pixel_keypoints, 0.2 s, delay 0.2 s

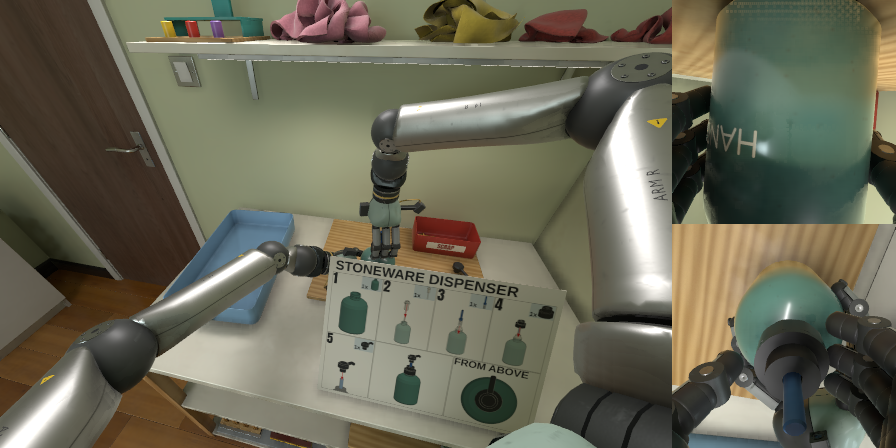R 114 53 662, 1 79 62, 10 61 -78, 54, tips 0 -37 145, 23 35 146, 0 35 147, -23 35 147. L 116 126 709, 86 17 48, -31 -58 76, 87, tips 0 56 145, 23 -49 147, 0 -49 147, -23 -48 146. Base. Head -20 38. Camera 624, 0 -79 -62

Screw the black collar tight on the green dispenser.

R546474497531522478552537519t500500500i500500500r500500499 L504559499533549492547583508t500465497i500520499m500519499r500520498 B500500500 E501500
